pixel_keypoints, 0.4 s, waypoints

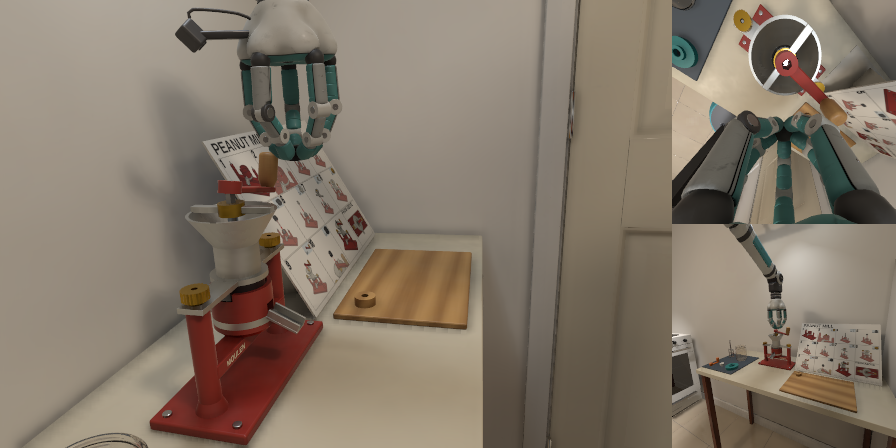R -46 -88 536, 6 96 27, 52 -26 81, 15, tips 0 -15 146, 14 -4 147, 9 12 146, -9 13 146, -15 -5 146. Base. Camera 320, -6 -96 -27

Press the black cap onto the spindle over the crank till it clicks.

R379200439381384436405377449t500525483i464512470m479471472r521469471l534514470 B500500500
